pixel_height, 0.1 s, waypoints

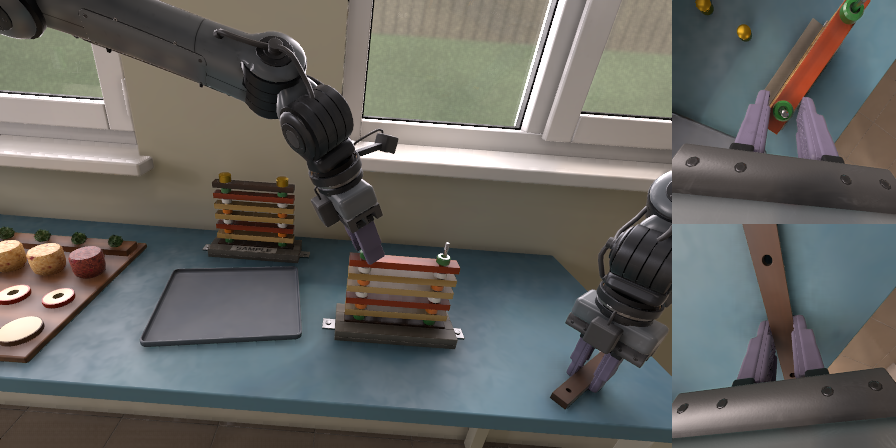R 409 416 371, 0 100 0, 54 0 -84, 21. L 66 267 462, 40 90 18, 39 0 -92, 30. Base. Camera 429, 3 45 89, 100 -6 0

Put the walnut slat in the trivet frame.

R586370019500500500479 L366243166500501499500 B500500500
